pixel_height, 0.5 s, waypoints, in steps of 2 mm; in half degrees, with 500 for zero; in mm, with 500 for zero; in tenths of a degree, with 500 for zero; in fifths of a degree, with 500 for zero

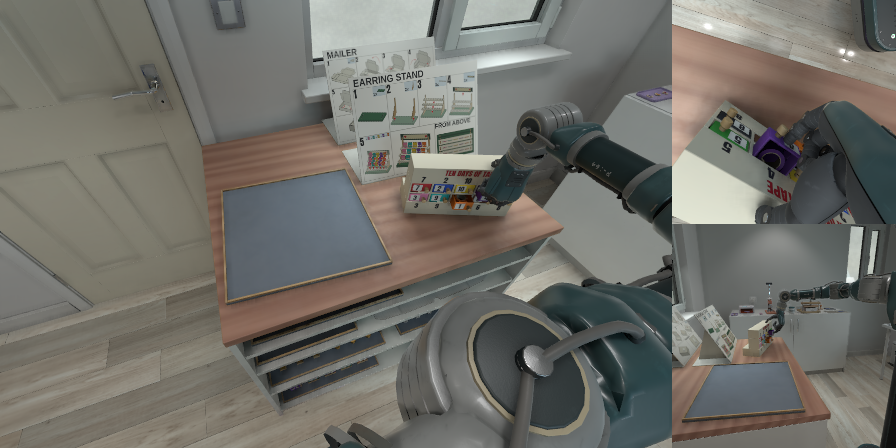R 383 468 558, 3 60 80, -3 80 -60, 46, tips 14 4 124, 15 87 125, 6 44 75, -10 40 66, -21 39 60. Base. Head -50 48. Camera 1421, 0 74 67, 100 0 0

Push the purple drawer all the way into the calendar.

R492182475501500499483t502526498i501491501m501500500r500500500l500500500 B500500500
